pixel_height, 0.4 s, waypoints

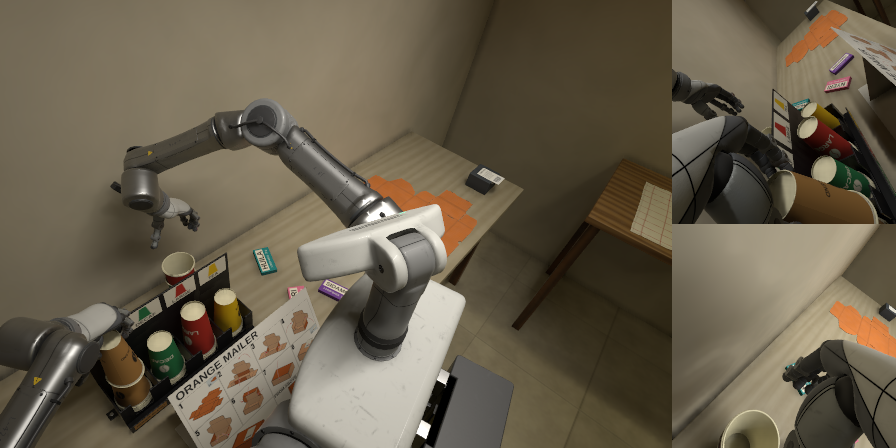R -355 844 793, -16 98 -9, 52 16 84, 104, tips 9 -10 133, 25 112 135, 7 112 135, -11 113 132. L -382 837 450, -14 98 12, -42 5 -91, 46, tips 13 -19 134, 26 -80 135, 7 -82 135, -11 -46 62. Base. Camera 1164, 9 69 72, 99 -12 0

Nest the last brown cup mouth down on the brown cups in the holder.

R173249254515499491500t500500501i500500500m500500500r500499500 L109342327500500500484t498492499i499505499m500504499r500500500 B500500500
